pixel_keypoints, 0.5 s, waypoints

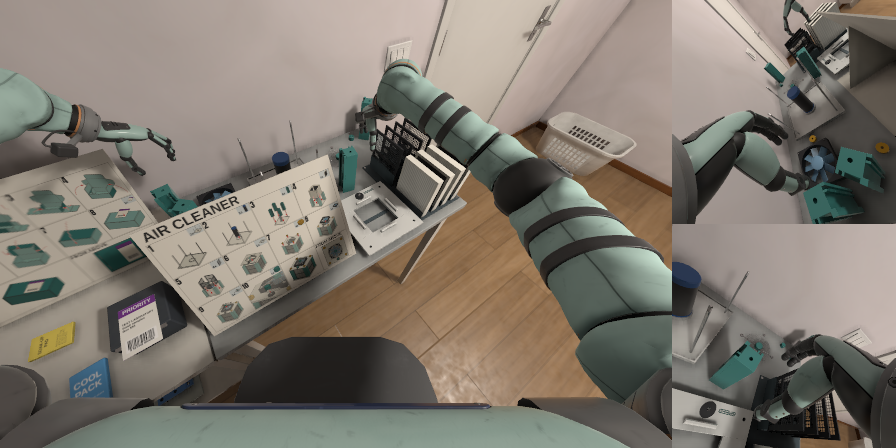R 87 -238 642, 0 57 82, -24 -80 55, 68, tips 13 -1 105, 18 80 105, 3 79 106. L -416 -140 536, 0 57 82, -66 62 -42, 56, tips 13 -5 104, 18 -73 106, 3 -74 105. Base. Head 0 52. Camera 619, 0 -57 -82

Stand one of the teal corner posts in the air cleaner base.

R536304500535386496526356504t500500500i500500500m500500500 L287383631308451618335432600t500500500i500500500m500500500 B500500500 E500499
